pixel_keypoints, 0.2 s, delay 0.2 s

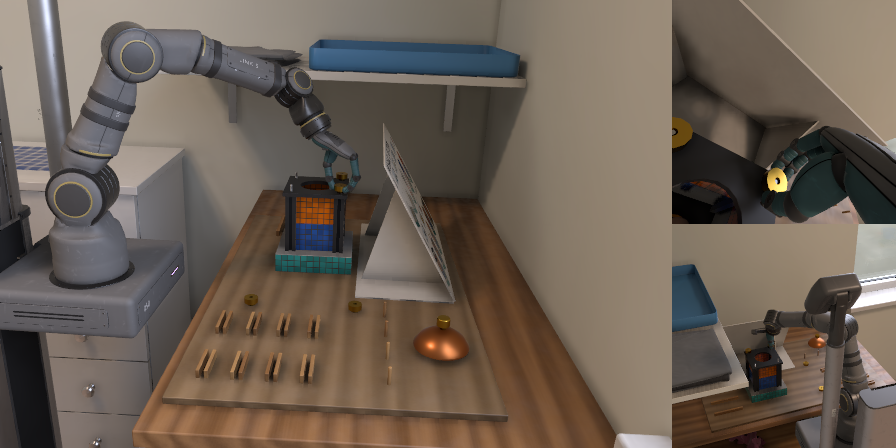R 9 -78 1240, -5 94 35, 92 18 -34, 18, tips 13 23 104, 20 54 105, 6 53 105. Base. Camera 1344, 3 -94 -34

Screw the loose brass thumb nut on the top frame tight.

R506354501503439504505443497t503509498i499495498m500496499 B500500500
